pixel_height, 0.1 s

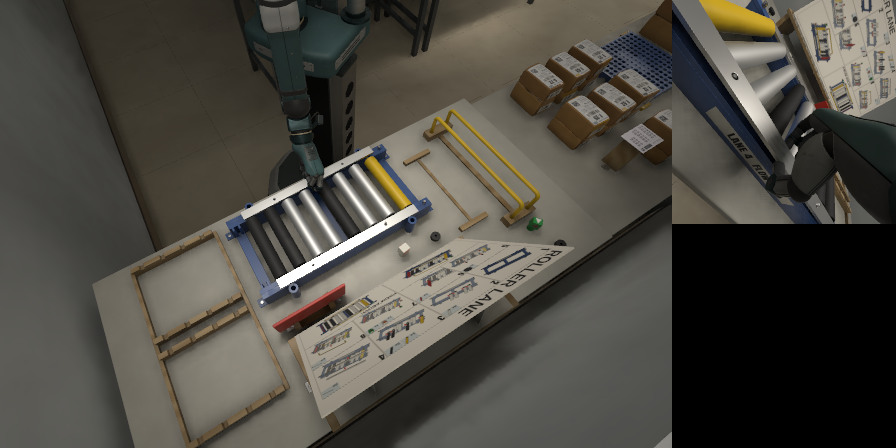R -107 839 545, -27 95 -16, 53 0 -85, 9, tips 18 27 107, 18 63 108, 5 40 64. Base. Camera 902, -3 90 44, 100 3 0

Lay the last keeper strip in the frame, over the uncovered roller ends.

R307184062500500500491t500508496i502488494m500500501
